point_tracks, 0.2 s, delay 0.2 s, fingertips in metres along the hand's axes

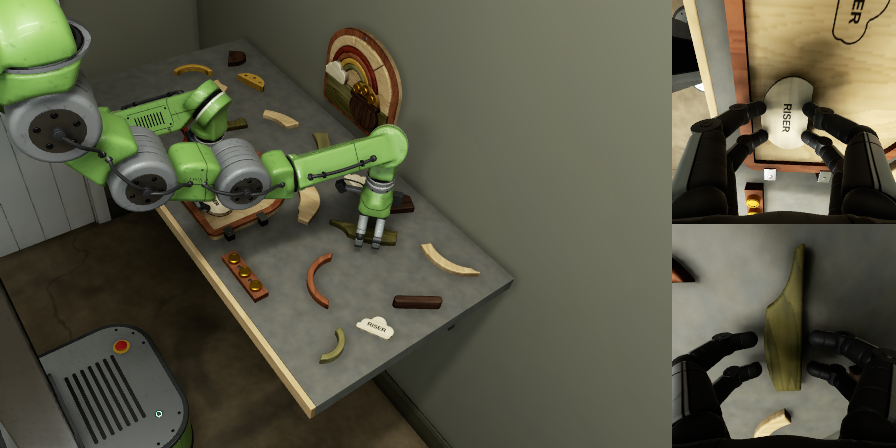R 75 20 1343, -10 69 72, 17 -70 69, 49, tips 18 -32 131, 18 32 131, -18 32 131, -18 -32 131. L -277 -60 1341, -11 69 72, 77 -40 49, 38, tips 18 27 146, 18 -27 146, -18 -26 146, -18 29 146. Base. Camera 984, 10 -69 -72
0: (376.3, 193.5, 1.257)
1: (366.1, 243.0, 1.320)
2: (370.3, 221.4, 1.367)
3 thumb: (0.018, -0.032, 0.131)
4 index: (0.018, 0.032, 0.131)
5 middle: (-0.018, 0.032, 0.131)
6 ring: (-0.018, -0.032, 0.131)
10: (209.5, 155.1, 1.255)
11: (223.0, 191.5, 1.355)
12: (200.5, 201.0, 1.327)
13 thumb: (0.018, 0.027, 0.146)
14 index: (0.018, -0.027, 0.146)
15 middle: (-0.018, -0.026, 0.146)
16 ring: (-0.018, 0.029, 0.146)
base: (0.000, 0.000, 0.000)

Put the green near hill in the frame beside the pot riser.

0: (375.8, 196.2, 1.263)
1: (365.7, 245.4, 1.326)
2: (369.8, 223.7, 1.373)
4 index: (0.018, 0.033, 0.131)
5 middle: (-0.018, 0.033, 0.131)
6 ring: (-0.018, -0.033, 0.131)
10: (209.7, 156.5, 1.258)
11: (220.2, 193.8, 1.354)
12: (203.6, 200.9, 1.333)
13 thumb: (0.018, 0.019, 0.144)
14 index: (0.018, -0.012, 0.142)
15 middle: (-0.018, -0.011, 0.142)
16 ring: (-0.018, 0.011, 0.141)
